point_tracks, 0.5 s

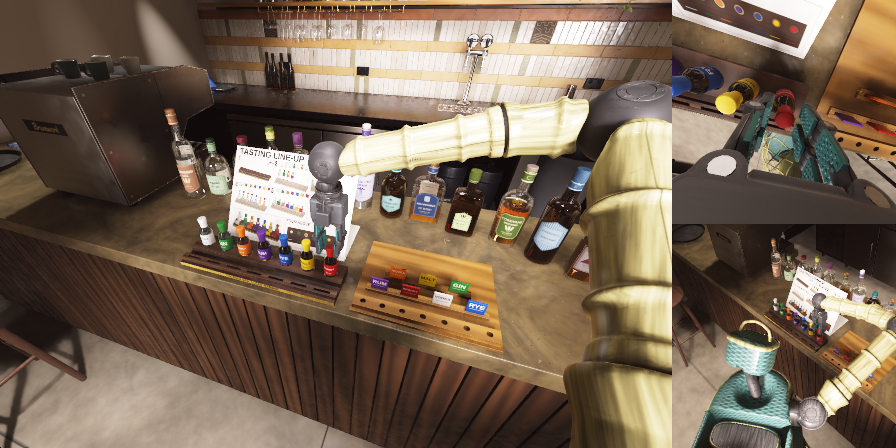R -16 54 752, 0 81 59, 95 19 -26, 36. Base. Head -16 36. Camera 617, 0 -81 -59
0: (328.3, 205.0, 0.681)
1: (319.1, 241.6, 0.760)
2: (339.2, 246.0, 0.745)
base: (0.000, 0.000, 0.000)
head: (-0.274, 0.631)

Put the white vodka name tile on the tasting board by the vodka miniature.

0: (336.2, 198.3, 0.664)
1: (322.0, 235.6, 0.746)
2: (350.8, 241.8, 0.725)
